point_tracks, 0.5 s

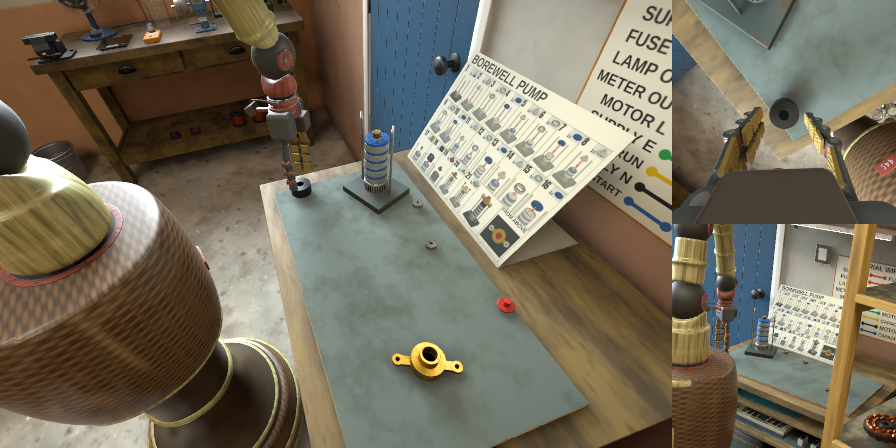R -95 -126 807, 8 69 72, -25 71 -65, 67. Base. Camera 555, -8 -69 -72
0: (288.2, 129.7, 0.720)
1: (302.7, 162.4, 0.835)
2: (291.3, 183.7, 0.778)
base: (0.000, 0.000, 0.000)

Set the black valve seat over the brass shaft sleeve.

0: (291.0, 140.0, 0.738)
1: (304.8, 170.6, 0.853)
2: (293.8, 192.0, 0.796)
